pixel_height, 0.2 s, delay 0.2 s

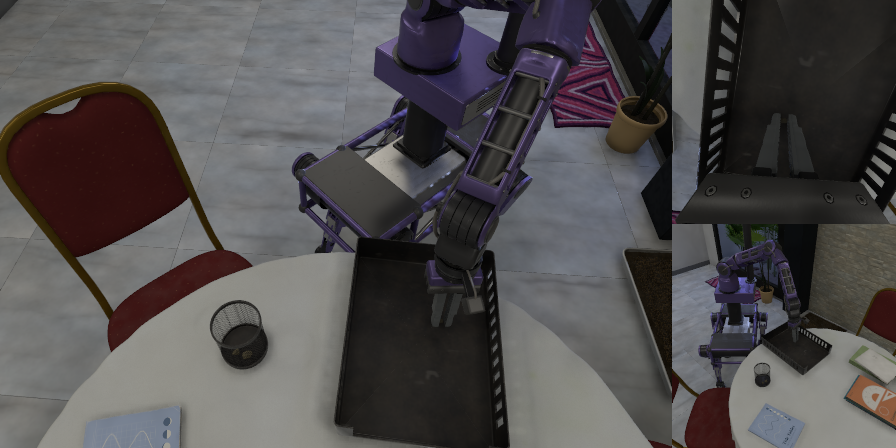R 183 766 369, 0 99 -14, -100 0 -2, 10. Camera 799, 0 80 60, 100 0 0

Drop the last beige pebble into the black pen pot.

R413305094487507502490
